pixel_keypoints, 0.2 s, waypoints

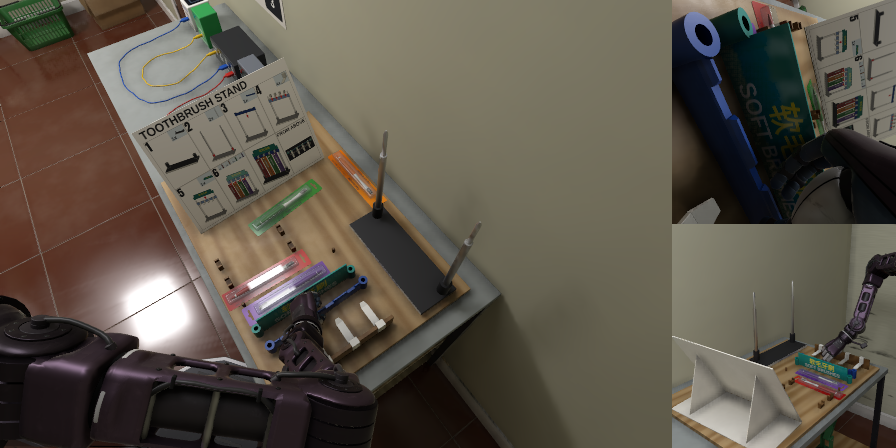R -43 200 865, 47 15 87, -58 -69 44, 22, tips 13 22 104, 20 57 105, 5 57 105, -8 34 55, -18 32 50. Base. Camera 893, -4 -51 -86

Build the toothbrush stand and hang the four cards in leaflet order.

R450636513484637516478624507t501513497i499494499m500493498r500500498l501500498 B500500500
